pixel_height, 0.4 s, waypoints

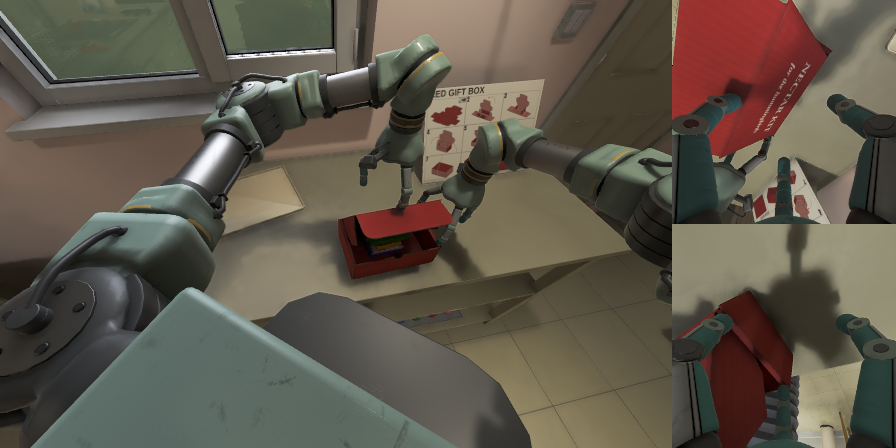R 284 507 409, -15 99 -4, 68 8 -73, 126, tips 0 -70 147, 61 36 147, -62 35 147. L 126 384 414, 0 100 0, -96 0 29, 108, tips 0 62 147, 53 -31 147, -54 -31 146. Base. Head 27 52. Camera 595, 0 79 62, 100 0 0

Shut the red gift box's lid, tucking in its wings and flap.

R438223078501500497500t500498499i500500500m503502501 L392198194500500500501t500500500i501499499m500500500 B500500500
